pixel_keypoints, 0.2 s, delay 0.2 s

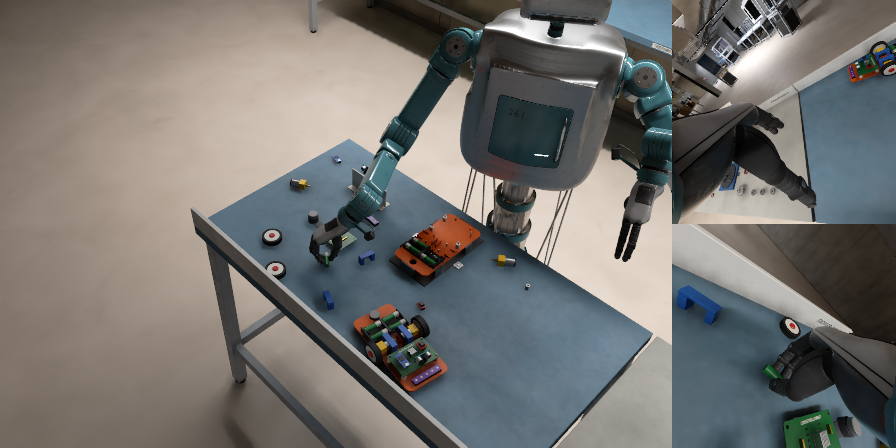R -29 95 1871, -3 73 69, -99 6 -11, 9, tips 16 34 124, 24 58 125, 6 57 125. L 654 31 1498, 0 72 69, 39 -64 66, 96, tips 15 12 123, 21 -106 124, 4 -106 125. Base. Camera 1389, 0 -72 -69

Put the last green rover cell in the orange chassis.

R490491488492537488485538489t501512496i499494498m499492497 L801460500 B500500500
